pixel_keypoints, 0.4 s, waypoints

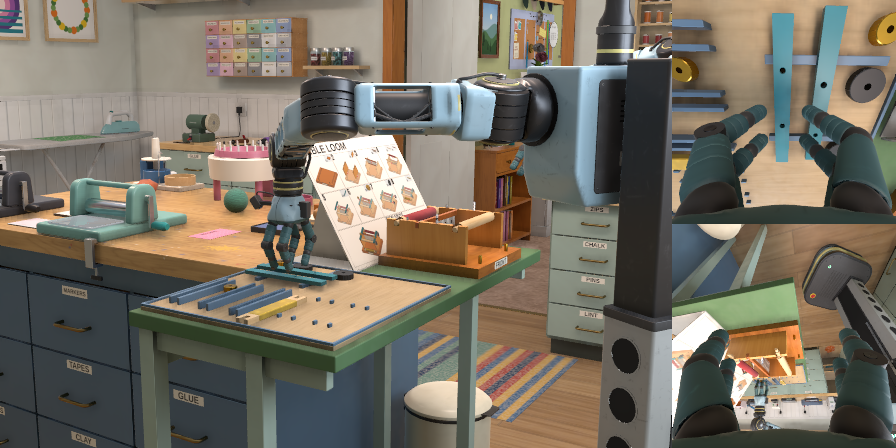R 494 -130 2020, -34 93 -17, 71 13 -69, 112, tips 19 -66 131, 19 66 131, -19 66 131, -19 -66 131. L -93 73 1674, 1 98 19, 54 -16 82, 36, tips 19 26 131, 19 -26 131, -19 -26 131, -19 26 131. Base. Camera 435, 0 -98 -18

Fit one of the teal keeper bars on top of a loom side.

R717351500t500500500i500500500r500500500 L452486503460570501446577504t500496500i500505500m500505500r500496500 B500500500
